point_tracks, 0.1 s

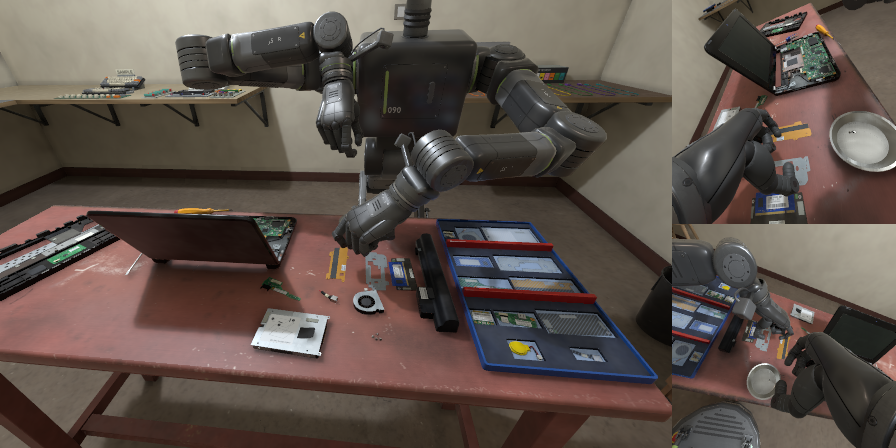R 43 -151 625, 32 74 59, -28 67 -69, 14, tips 17 26 107, 17 67 108, 7 44 74, -10 40 66, -21 39 59. L 56 41 594, 1 67 74, 98 -17 13, 27, tips 16 -17 107, 16 -76 108, 6 -43 74, -10 -40 66, -22 -39 59. Base. Camera 399, -2 -84 -54
0: (337.3, 93.8, 0.555)
1: (357.5, 146.9, 0.637)
2: (353.8, 155.1, 0.614)
3: (0.017, 0.026, 0.107)
4: (0.017, 0.067, 0.108)
5: (0.007, 0.044, 0.074)
6: (-0.010, 0.040, 0.066)
7: (-0.021, 0.039, 0.059)
10: (367.4, 200.0, 0.504)
11: (374.8, 241.7, 0.597)
12: (351.9, 245.9, 0.591)
13: (0.016, -0.017, 0.107)
14: (0.016, -0.076, 0.108)
15: (0.006, -0.043, 0.074)
16: (-0.010, -0.040, 0.066)
17: (-0.022, -0.039, 0.059)
base: (0.000, 0.000, 0.000)

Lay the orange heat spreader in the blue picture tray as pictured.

0: (337.7, 93.9, 0.554)
1: (357.6, 146.9, 0.637)
2: (353.9, 155.3, 0.613)
10: (340.2, 212.1, 0.514)
11: (353.8, 253.6, 0.602)
12: (330.7, 254.0, 0.604)
13: (0.016, -0.017, 0.106)
14: (0.016, -0.076, 0.107)
17: (-0.021, -0.039, 0.059)
